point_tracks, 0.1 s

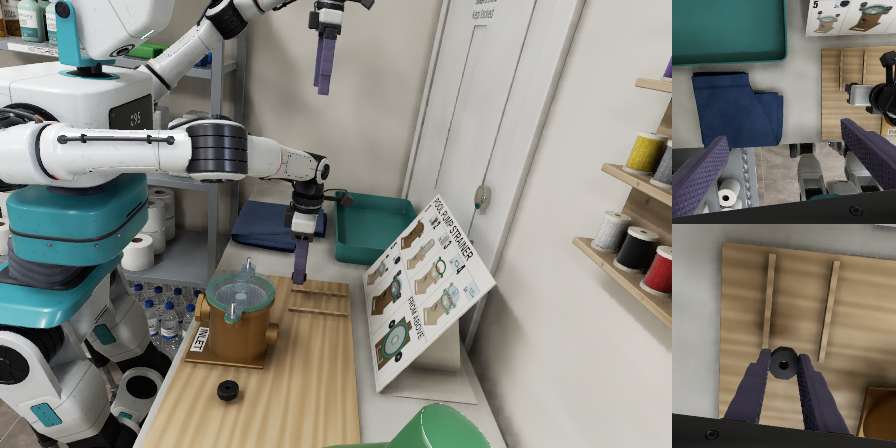R -85 117 1017, -13 90 41, -3 41 -91, 30. L -36 -336 1063, -14 91 40, 12 42 -90, 128. Base. Camera 602, 14 -90 -40
0: (303.6, 226.9, 0.968)
1: (299.5, 268.0, 1.040)
2: (297.2, 279.1, 0.994)
10: (326.4, 31.1, 1.014)
11: (322.7, 88.8, 0.996)
12: (317.5, 80.8, 1.129)
base: (0.000, 0.000, 0.000)

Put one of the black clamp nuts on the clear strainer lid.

0: (302.3, 211.6, 0.946)
1: (296.5, 255.7, 1.012)
2: (297.2, 264.6, 0.975)
10: (326.4, 31.2, 1.015)
11: (322.8, 88.9, 0.996)
12: (317.6, 80.8, 1.129)
